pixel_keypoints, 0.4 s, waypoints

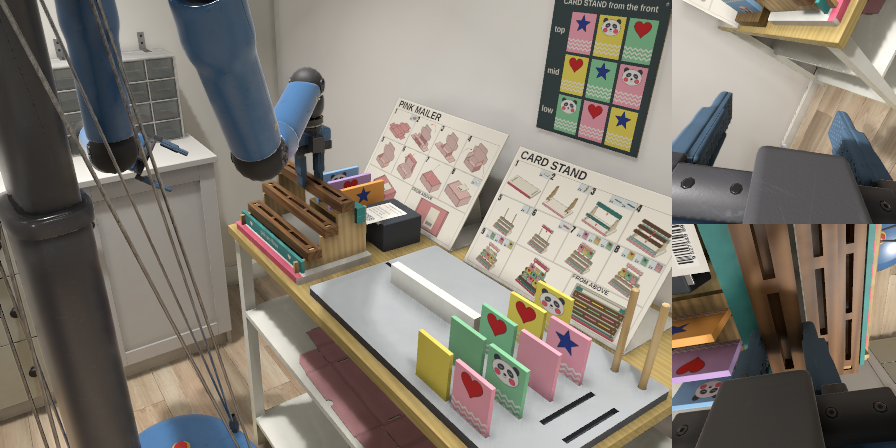R -61 -109 1365, 1 90 44, -85 24 -47, 35. L -424 -141 1508, 86 40 31, -38 92 -12, 94. Base. Camera 666, -1 -90 -44

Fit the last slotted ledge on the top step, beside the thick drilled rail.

R472365502481435500466440504 L296389500 B500500500
